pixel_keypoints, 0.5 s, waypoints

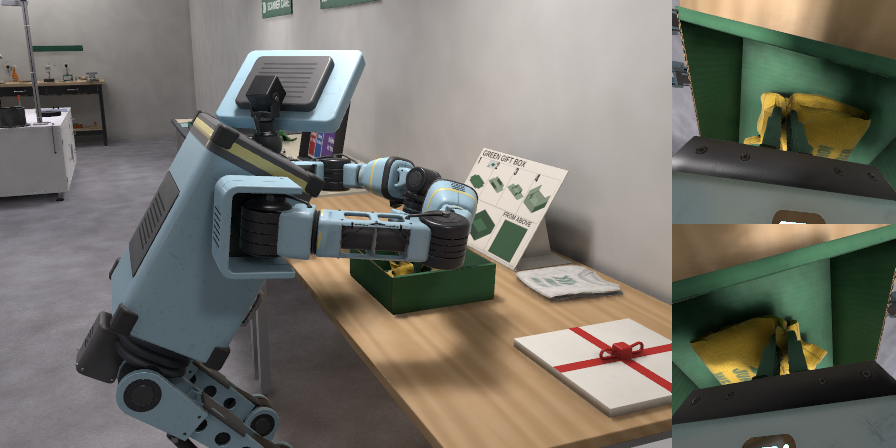R 203 126 1573, -27 94 21, -91 -18 -37, 11. L 167 91 1669, -27 95 13, 90 21 38, 9. Base. Camera 1404, -1 -96 -27

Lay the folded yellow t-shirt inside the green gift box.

R600518505592587506583586508 L579497505572564506565563508 B500500500
